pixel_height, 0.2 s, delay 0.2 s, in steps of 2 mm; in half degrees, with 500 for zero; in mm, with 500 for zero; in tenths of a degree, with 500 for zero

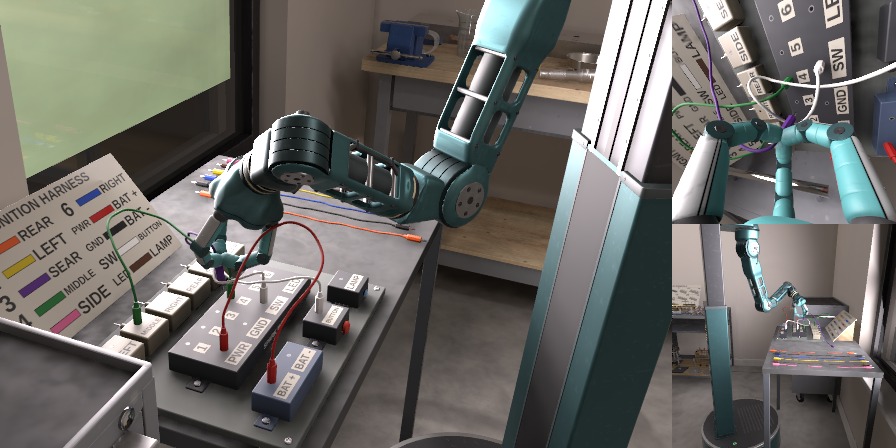R -131 475 786, -35 93 7, 34 20 -92, 0, tips 0 -10 137, 4 2 136, -9 5 137. Base. Camera 1397, 3 46 89, 100 -6 0

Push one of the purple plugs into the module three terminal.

R218281446499499501499t500512491i485492487m516491486 B500500500
